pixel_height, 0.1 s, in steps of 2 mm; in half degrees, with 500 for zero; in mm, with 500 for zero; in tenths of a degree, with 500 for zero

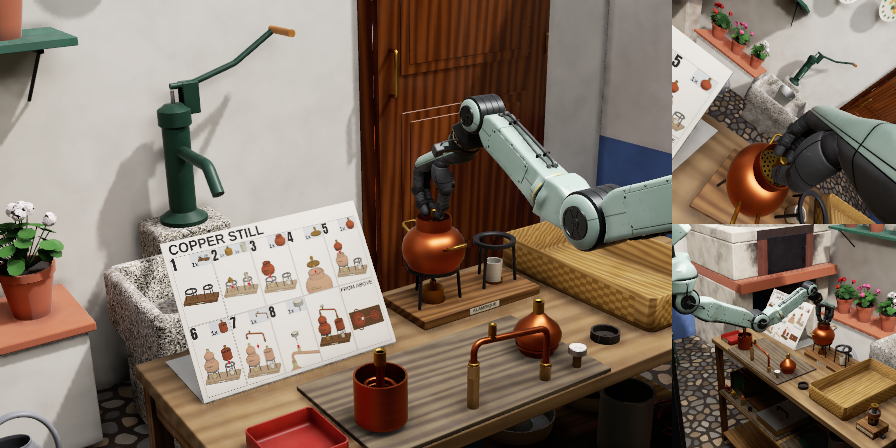R 185 637 1812, 0 100 3, -52 -3 86, 16, tips 20 39 149, 31 73 150, 8 74 150, -13 51 70. Base. Camera 1706, -1 34 94, 100 3 0

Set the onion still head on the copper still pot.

R433208535500500500504t500498500i500502500m500502500r500498508 B500500500
